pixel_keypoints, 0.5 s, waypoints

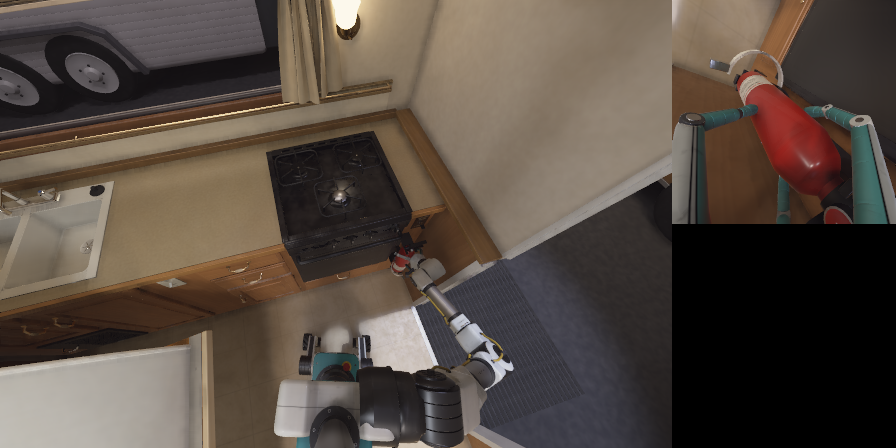R 371 172 1313, -13 -7 99, -21 -97 -10, 77, tips 0 -51 198, 35 20 199, -38 21 200. Base. Head 2 62. Camera 1758, -1 -47 -88

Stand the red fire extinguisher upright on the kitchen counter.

R579552478572560476568538485t500539492i447475479m554473478 B500500500 E501500
